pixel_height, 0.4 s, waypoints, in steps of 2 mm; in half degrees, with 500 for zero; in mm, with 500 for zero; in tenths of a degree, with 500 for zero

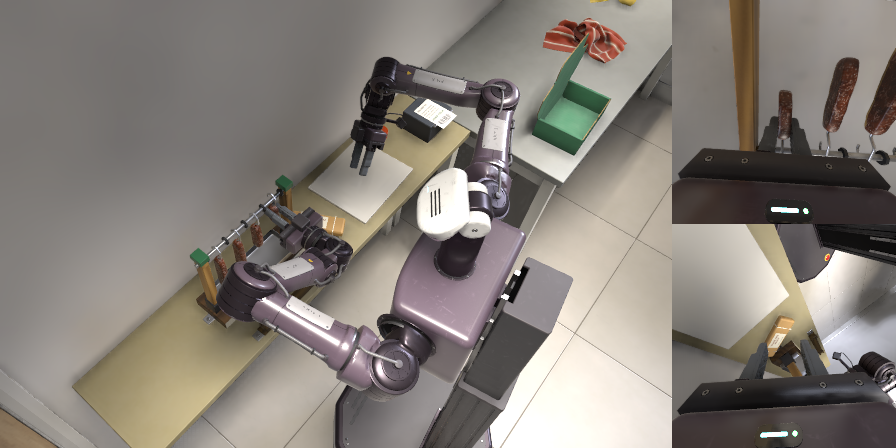R 90 1276 1059, -24 81 -54, 41 -42 -81, 46. L -134 1217 869, -77 0 64, -64 1 -77, 16. Base. Camera 2230, 2 83 56, 100 -2 0

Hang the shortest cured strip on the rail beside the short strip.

R358167478500500500500 L272213498501500501516 B500500500
